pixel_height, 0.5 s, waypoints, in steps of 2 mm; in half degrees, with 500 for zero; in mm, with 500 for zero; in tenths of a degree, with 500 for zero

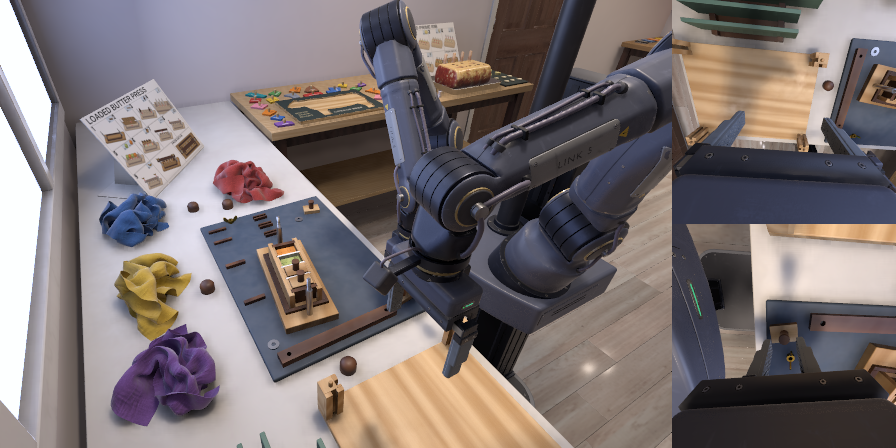R 168 611 649, -1 100 0, -79 0 -61, 34. L 121 422 343, 0 100 0, -48 0 88, 110. Base. Camera 1486, 1 58 81, 100 -2 0

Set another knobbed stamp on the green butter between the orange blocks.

R403286422500499499500 L420331532 B500500500
